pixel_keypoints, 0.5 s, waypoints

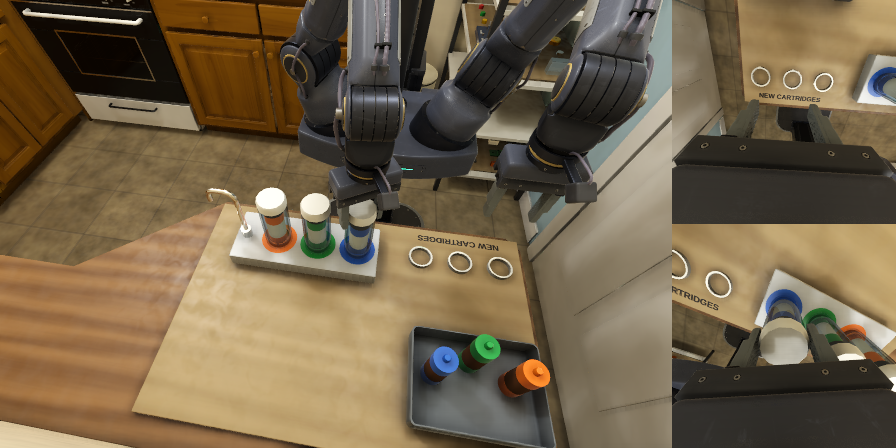R 46 -14 626, -1 58 81, -93 29 -22, 58. L 294 -22 565, -1 59 81, -99 -13 8, 64. Base. Camera 660, 1 -58 -81

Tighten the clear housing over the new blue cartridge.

R530419500543474505503500494 L710400500
